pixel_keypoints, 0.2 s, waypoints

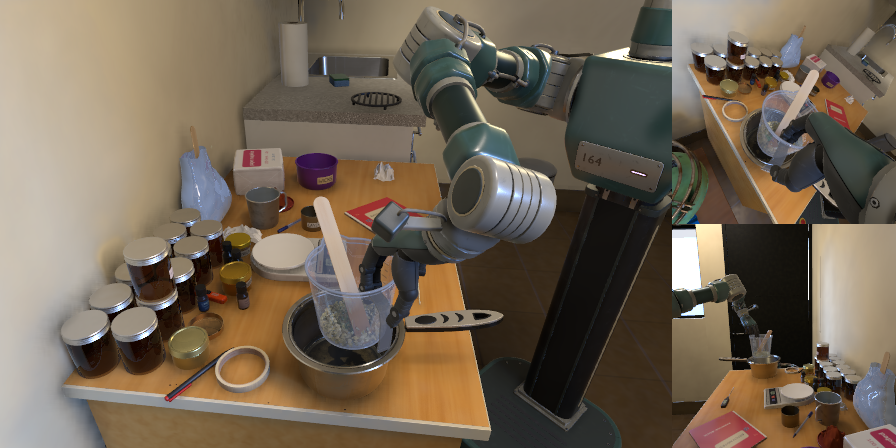R 61 104 560, -16 89 44, -41 -46 79, 33, tips 15 23 124, 23 70 125, 7 72 125, -10 42 56, -22 42 51. Camera 584, 1 -86 -51

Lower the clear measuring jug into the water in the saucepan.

R568495499554633511539605490t501522494i499489498m499488496r500500500l501499501
